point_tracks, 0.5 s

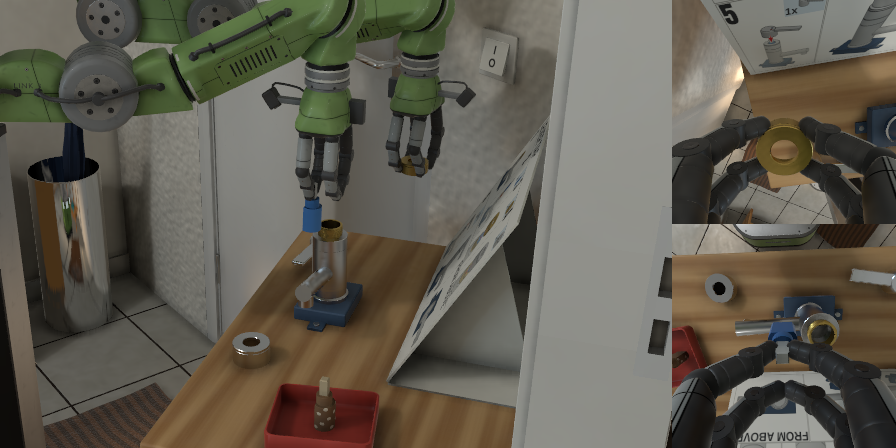R -16 -48 1389, -3 90 43, 30 -40 87, 4, tips 19 -11 146, 18 10 146, -18 6 144, -18 -5 144. L 126 -98 1607, -2 90 43, -46 38 -80, 21, tips 19 19 146, 18 -19 146, -18 -19 145, -18 20 146. Camera 777, 2 -90 -43
0: (325.6, 105.8, 1.338)
1: (321.0, 191.6, 1.379)
2: (326.4, 185.1, 1.400)
3: (0.019, -0.011, 0.146)
4: (0.018, 0.010, 0.146)
5: (-0.018, 0.006, 0.144)
6: (-0.018, -0.005, 0.144)
10: (417.4, 89.9, 1.554)
11: (408.3, 165.9, 1.590)
12: (418.5, 157.4, 1.623)
13: (0.019, 0.019, 0.146)
14: (0.018, -0.019, 0.146)
15: (-0.018, -0.019, 0.145)
16: (-0.018, 0.020, 0.146)

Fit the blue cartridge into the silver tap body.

0: (343.5, 100.5, 1.381)
1: (339.7, 183.2, 1.424)
2: (343.8, 177.9, 1.442)
3: (0.019, 0.000, 0.141)
4: (0.018, -0.006, 0.139)
5: (-0.018, -0.005, 0.139)
6: (-0.018, 0.005, 0.139)
10: (417.6, 89.9, 1.555)
11: (410.3, 164.4, 1.596)
12: (416.8, 158.9, 1.618)
13: (0.017, -0.001, 0.137)
14: (0.021, 0.010, 0.132)
15: (-0.015, 0.009, 0.131)
16: (-0.015, -0.009, 0.132)
